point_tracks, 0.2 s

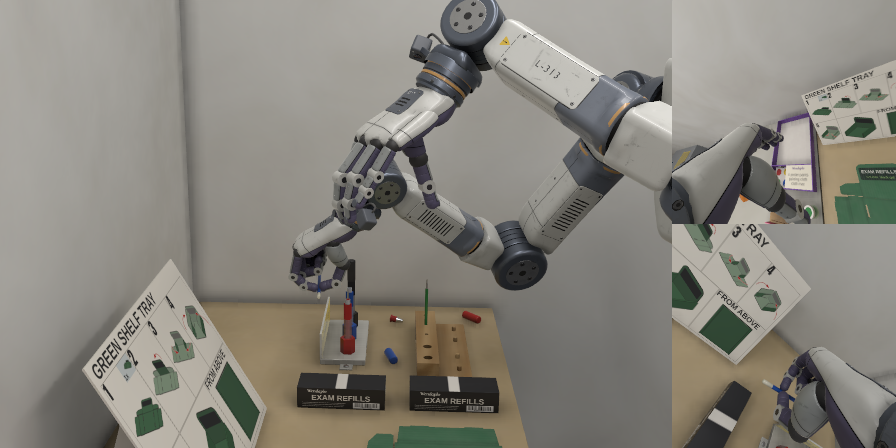R -31 113 1534, 1 92 39, -100 -2 8, 0, tips 18 36 106, 20 52 108, 6 44 65, -10 43 57, -22 41 52. L 60 -23 1066, 0 96 27, 92 -11 38, 96, tips 15 12 123, 21 -106 124, 4 -106 125, -13 -107 122, -28 -104 102. Base. Camera 718, 0 -96 -27
0: (315.1, 224.8, 1.487)
1: (322.2, 290.9, 1.533)
2: (310.3, 290.6, 1.535)
3: (0.018, 0.036, 0.106)
4: (0.020, 0.052, 0.108)
5: (0.006, 0.044, 0.065)
6: (-0.010, 0.043, 0.057)
7: (-0.022, 0.041, 0.052)
10: (387.9, 100.2, 1.033)
11: (430.4, 198.3, 1.088)
12: (341.0, 208.5, 1.043)
13: (0.015, 0.012, 0.123)
14: (0.021, -0.106, 0.124)
15: (0.004, -0.106, 0.125)
16: (-0.013, -0.107, 0.122)
17: (-0.028, -0.104, 0.102)
base: (0.000, 0.000, 0.000)

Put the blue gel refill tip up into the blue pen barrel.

0: (314.7, 244.1, 1.478)
1: (322.3, 310.2, 1.523)
2: (310.4, 309.6, 1.525)
3: (0.018, 0.039, 0.105)
4: (0.021, 0.047, 0.104)
5: (0.006, 0.044, 0.064)
6: (-0.011, 0.043, 0.057)
7: (-0.021, 0.041, 0.052)
10: (388.0, 100.2, 1.033)
11: (430.5, 198.2, 1.088)
12: (341.0, 208.4, 1.044)
